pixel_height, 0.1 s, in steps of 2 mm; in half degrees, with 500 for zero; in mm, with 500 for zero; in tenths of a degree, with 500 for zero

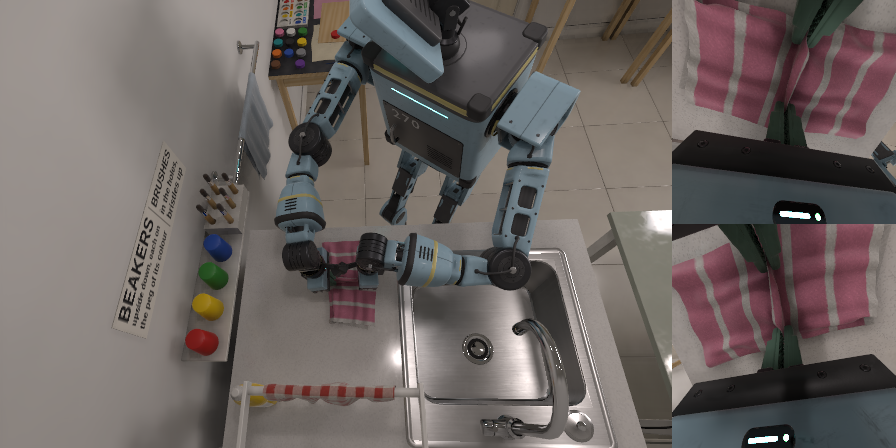R -128 1042 341, 25 97 0, 3 0 -100, 4. L -38 1043 342, -15 99 0, -4 0 100, 3. Base. Camera 1975, -10 89 45, 99 11 0

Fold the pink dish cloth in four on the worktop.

R330277475500500500501 L362276475500500500501 B500500500
